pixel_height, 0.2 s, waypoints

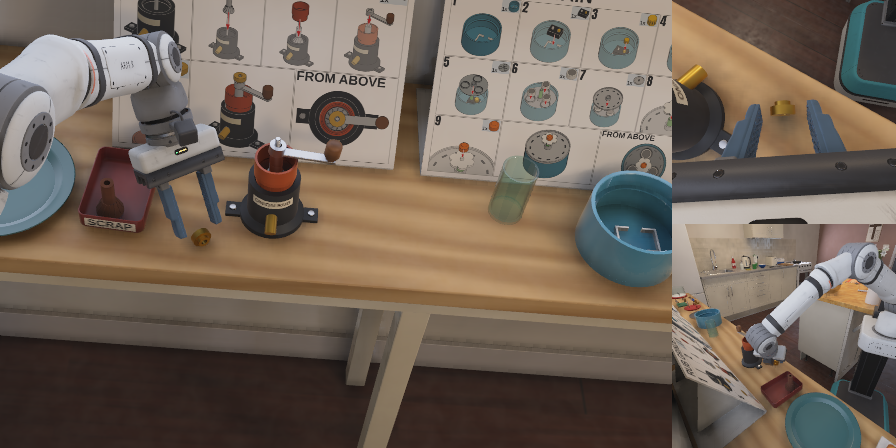R -82 1016 810, 31 82 -48, -83 0 -55, 42. Camera 1055, 8 78 63, 99 -11 0

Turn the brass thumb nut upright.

R198229023500500500500
